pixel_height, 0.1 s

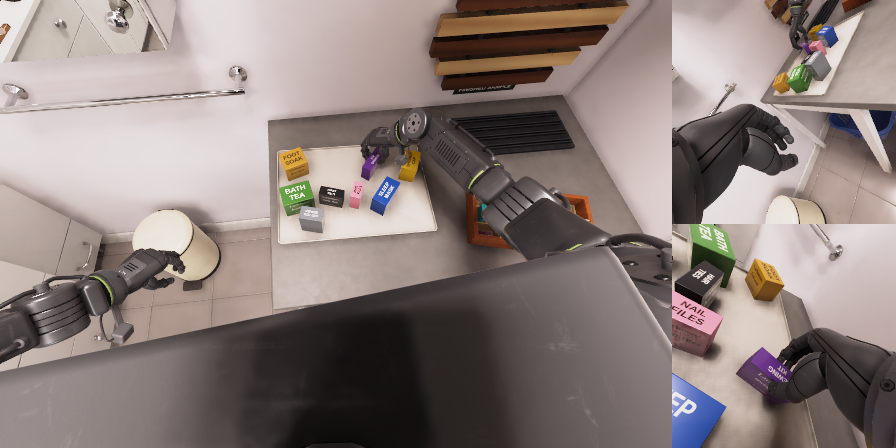R 106 671 499, 0 100 0, -84 0 54, 23, tips 13 22 104, 20 57 105, 5 57 105, -8 34 53, -18 33 48. L -332 588 148, 4 99 9, -44 10 -89, 12, tips 13 -26 105, 20 -52 105, 6 -51 105, -9 -34 56, -18 -33 50. Base. Head -12 66. Camera 729, 0 91 41, 100 0 0

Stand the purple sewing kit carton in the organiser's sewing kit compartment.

R374154073500500500485t501511497i500494498m500494498r500500498l501501498 L173273140500500500499t500500500i500500500m500500499r500500500l500500500 B500500500 E500500
